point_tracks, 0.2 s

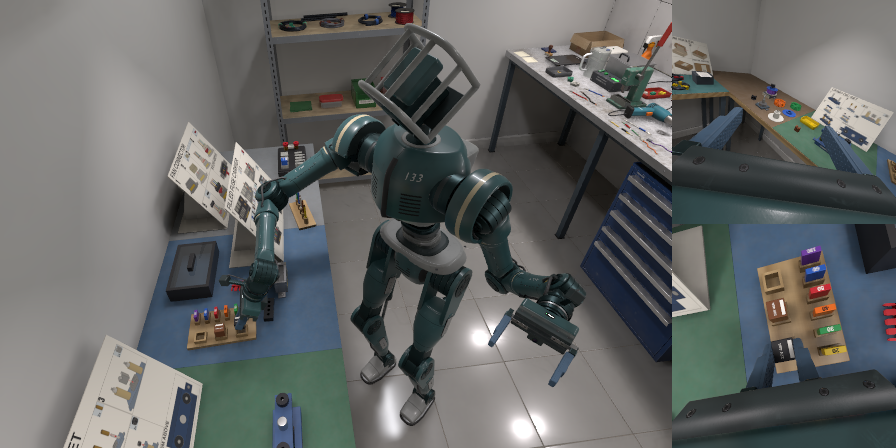R -279 280 1167, -43 74 52, -17 -63 76, 27. L 361 261 778, -68 55 -49, -74 -46 50, 110. Base. Camera 1029, -4 -76 -65
0: (252.0, 292.9, 1.105)
1: (238.6, 326.4, 1.149)
2: (238.8, 313.2, 1.185)
10: (547.7, 316.6, 0.837)
11: (490.7, 337.7, 0.810)
12: (555.9, 379.8, 0.745)
base: (0.000, 0.000, 0.000)

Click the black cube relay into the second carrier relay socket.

0: (251.1, 276.1, 1.095)
1: (238.3, 309.8, 1.142)
2: (239.1, 299.3, 1.173)
10: (547.8, 316.5, 0.837)
11: (490.7, 337.6, 0.810)
12: (556.0, 379.7, 0.745)
